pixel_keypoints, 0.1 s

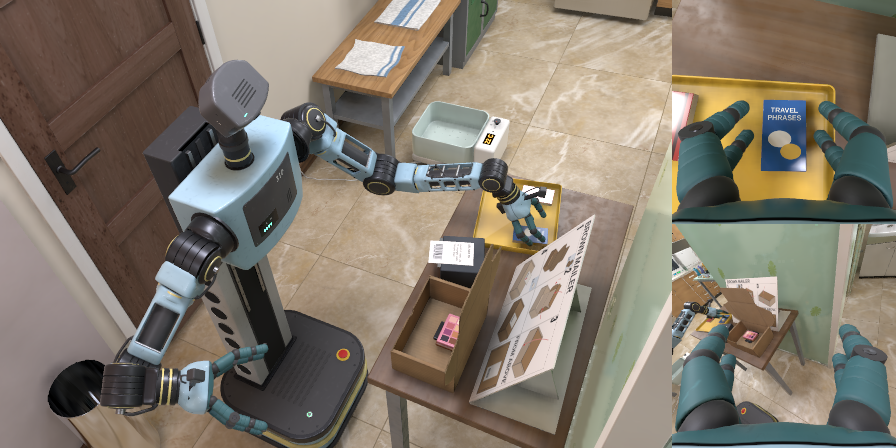R -135 285 1061, 96 10 27, 4 88 -47, 112, tips 19 -66 131, 19 66 131, -19 66 131, -19 -66 131. L 546 10 1681, 64 61 46, -24 74 -63, 72, tips 19 44 131, 19 -44 131, -19 -44 131, -19 44 131. Base. Camera 1348, -11 -67 -74

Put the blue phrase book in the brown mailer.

R351741500422689500421803500 L675469506696530504698490507t500501500i500500500m500499500 B500500500
